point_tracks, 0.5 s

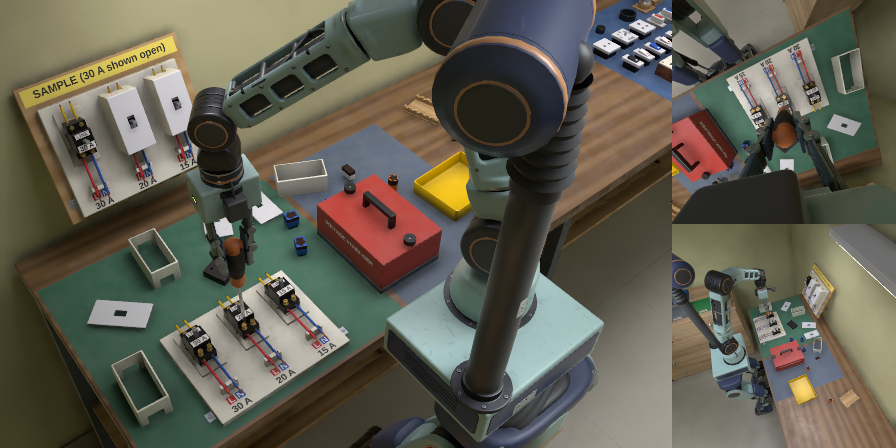R -166 53 1196, 0 70 72, -87 35 -34, 32. Base. Camera 1920, 1 -70 -71
0: (225.7, 202.8, 1.111)
1: (248.0, 249.7, 1.205)
2: (218.8, 261.2, 1.188)
base: (0.000, 0.000, 0.000)

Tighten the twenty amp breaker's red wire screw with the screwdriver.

0: (223.3, 203.6, 1.110)
1: (235.0, 252.7, 1.201)
2: (227.4, 260.4, 1.189)
